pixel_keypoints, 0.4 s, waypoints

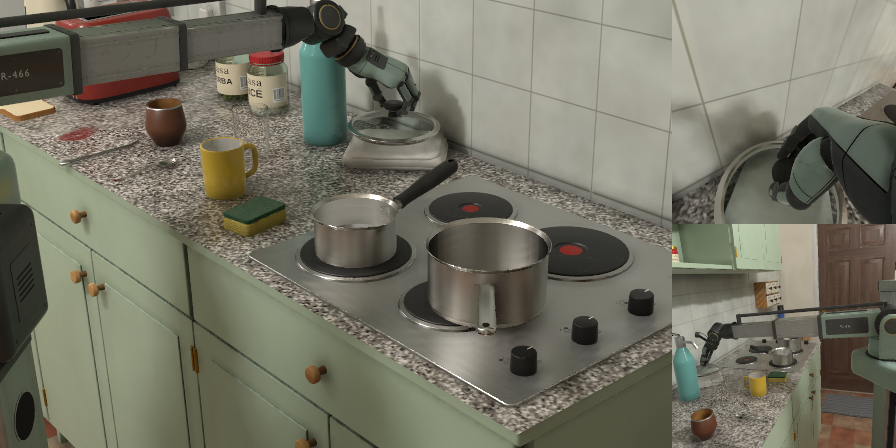R 112 -236 2167, 17 65 74, 95 10 -30, 31, tips 14 25 124, 21 69 125, 4 73 125, -12 65 122. Camera 1672, -4 -91 -41

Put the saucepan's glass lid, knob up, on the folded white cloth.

R549263504548330503566333505t503524492i500483495m501491497r500500500
